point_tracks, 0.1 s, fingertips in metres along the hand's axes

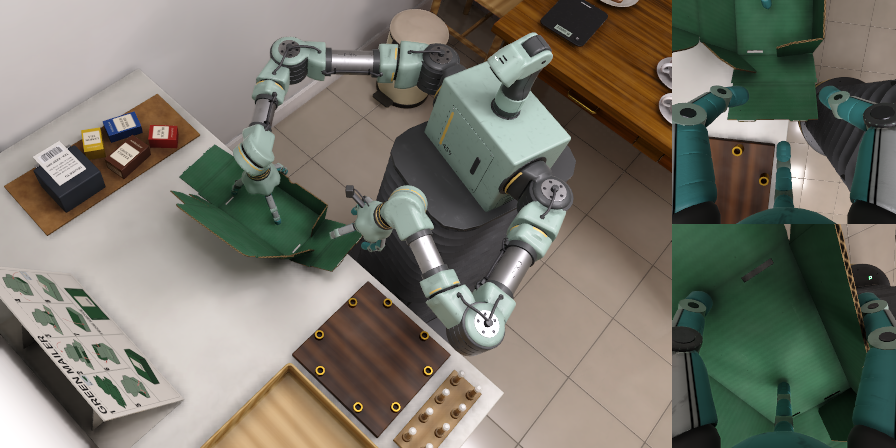R -185 -79 1716, 1 34 94, 100 9 -5, 142, tips 0 -83 146, 70 40 147, -71 41 147. L 39 15 1549, -44 20 87, 18 -94 30, 80, tips 0 48 147, 41 -24 146, -41 -25 147. Base. Camera 1489, 11 -49 -86
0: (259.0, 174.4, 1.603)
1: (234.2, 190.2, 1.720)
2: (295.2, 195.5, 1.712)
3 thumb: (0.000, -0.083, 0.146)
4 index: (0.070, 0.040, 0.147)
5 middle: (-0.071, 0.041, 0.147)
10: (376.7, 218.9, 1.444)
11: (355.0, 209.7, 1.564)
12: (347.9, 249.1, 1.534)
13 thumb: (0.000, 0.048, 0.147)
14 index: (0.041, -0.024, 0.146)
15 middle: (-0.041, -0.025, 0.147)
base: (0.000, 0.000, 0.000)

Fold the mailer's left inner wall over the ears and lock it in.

0: (259.5, 178.1, 1.615)
1: (237.1, 191.5, 1.734)
2: (294.0, 196.7, 1.726)
3 thumb: (0.000, -0.079, 0.148)
4 index: (0.070, 0.041, 0.147)
5 middle: (-0.062, 0.034, 0.151)
10: (388.6, 234.3, 1.444)
11: (366.5, 225.0, 1.565)
12: (360.0, 264.6, 1.534)
14 index: (0.042, -0.024, 0.146)
